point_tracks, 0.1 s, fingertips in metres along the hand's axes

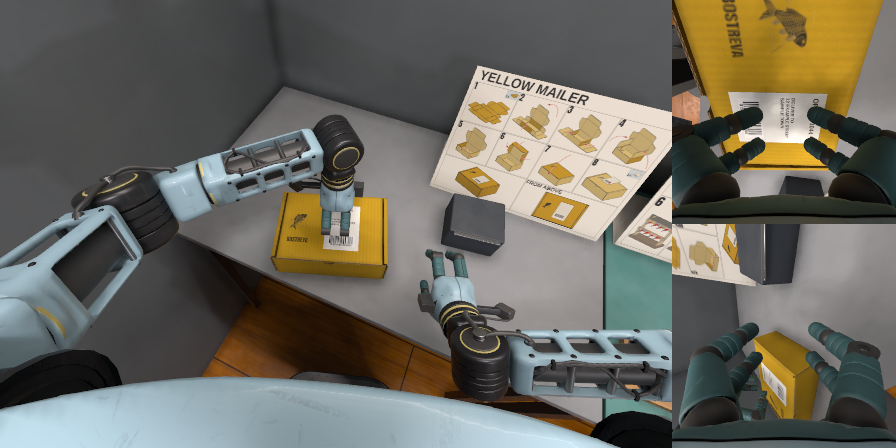R 195 91 583, 7 -36 93, -5 93 36, 51, tips 19 -34 131, 19 33 131, -19 33 131, -19 -33 131. L 3 -13 666, 0 51 86, 8 -86 51, 39, tips 19 29 113, 19 -26 111, -19 -27 111, -19 29 113. Base. Head 6 59. Camera 1468, 0 -51 -86
0: (454.4, 309.3, 0.471)
1: (439.3, 253.9, 0.570)
2: (432.8, 286.0, 0.596)
3 thumb: (0.019, -0.034, 0.131)
4 index: (0.019, 0.033, 0.131)
5 middle: (-0.019, 0.033, 0.131)
6 ring: (-0.019, -0.033, 0.131)
10: (336.6, 183.0, 0.563)
11: (337.6, 206.1, 0.681)
12: (335.5, 228.7, 0.651)
13 thumb: (0.019, 0.029, 0.113)
14 index: (0.019, -0.026, 0.111)
15 middle: (-0.019, -0.027, 0.111)
16 ring: (-0.019, 0.029, 0.113)
base: (0.000, 0.000, 0.000)
head: (0.100, 1.030)

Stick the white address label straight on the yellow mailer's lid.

0: (454.3, 309.7, 0.471)
1: (439.2, 254.1, 0.570)
2: (432.7, 286.3, 0.596)
5 middle: (-0.019, 0.034, 0.131)
6 ring: (-0.019, -0.034, 0.131)
10: (304.1, 176.7, 0.540)
11: (312.0, 202.3, 0.657)
12: (308.7, 225.0, 0.627)
13 thumb: (0.019, 0.027, 0.111)
14 index: (0.019, -0.027, 0.111)
16 ring: (-0.019, 0.027, 0.111)
head: (0.103, 1.029)
